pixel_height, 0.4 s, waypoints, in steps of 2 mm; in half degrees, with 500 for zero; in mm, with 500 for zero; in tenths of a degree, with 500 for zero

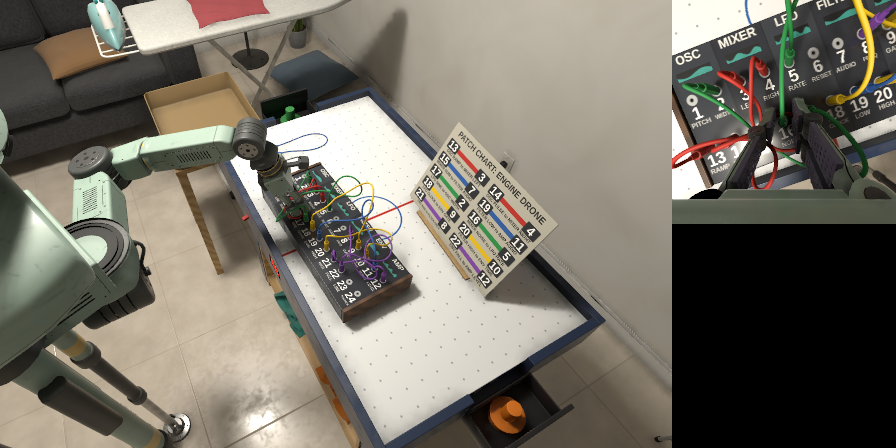R -90 823 725, 38 93 5, 15 -1 -99, 21. Base. Camera 1660, 0 78 63, 100 0 0

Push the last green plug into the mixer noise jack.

R297201422500500500500 B500500500
